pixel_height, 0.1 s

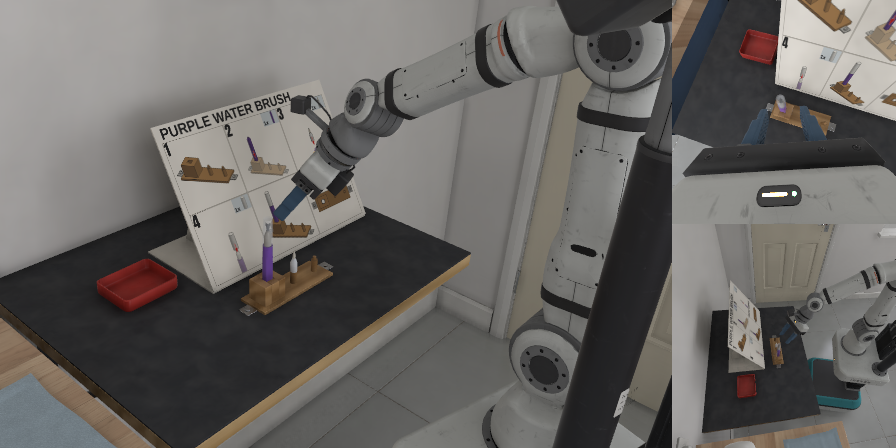R -48 517 994, -54 82 20, 32 -1 95, 45. Camera 709, 3 48 88, 100 -5 0

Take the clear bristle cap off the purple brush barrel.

R285207184500500500495
